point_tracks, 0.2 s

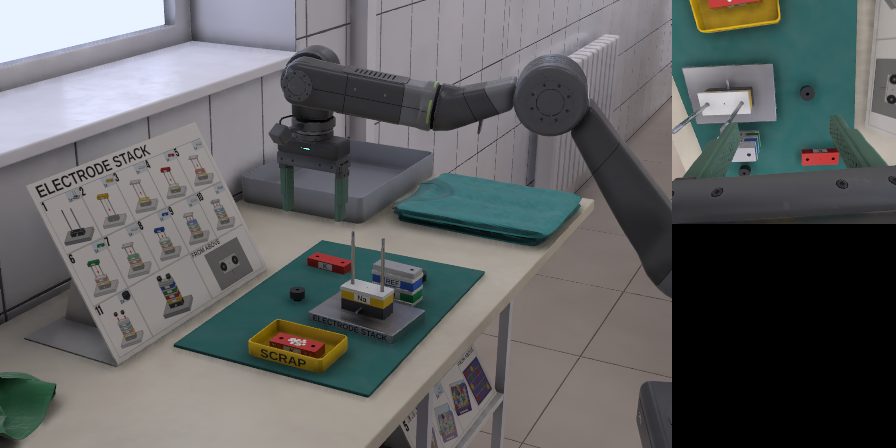R -36 -26 1631, 0 94 35, -87 -18 47, 87. Camera 739, 0 -94 -35
0: (312.7, 135.7, 1.589)
1: (341.6, 212.7, 1.606)
2: (285.3, 201.4, 1.656)

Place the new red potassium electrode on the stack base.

0: (318.2, 125.6, 1.642)
1: (346.0, 200.2, 1.659)
2: (291.6, 189.4, 1.710)
